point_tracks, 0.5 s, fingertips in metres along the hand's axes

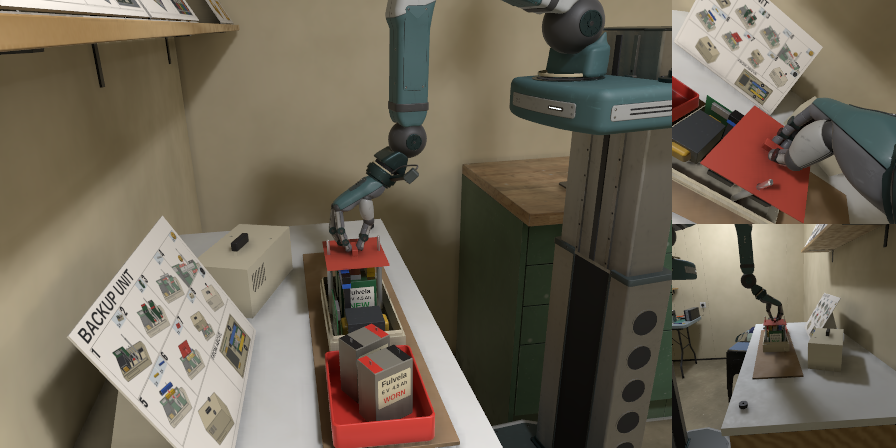R 33 40 1096, 2 98 21, -100 3 -6, 8, tips 17 33 124, 22 55 126, 5 56 125. Camera 587, -5 -94 -35
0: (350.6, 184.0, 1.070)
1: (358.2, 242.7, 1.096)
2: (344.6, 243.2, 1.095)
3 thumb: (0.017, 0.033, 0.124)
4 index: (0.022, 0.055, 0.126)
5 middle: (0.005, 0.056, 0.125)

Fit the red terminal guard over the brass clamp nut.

0: (350.9, 185.9, 1.071)
1: (356.7, 244.5, 1.098)
2: (346.8, 244.8, 1.096)
3 thumb: (0.018, 0.044, 0.121)
4 index: (0.020, 0.048, 0.123)
5 middle: (0.005, 0.054, 0.124)
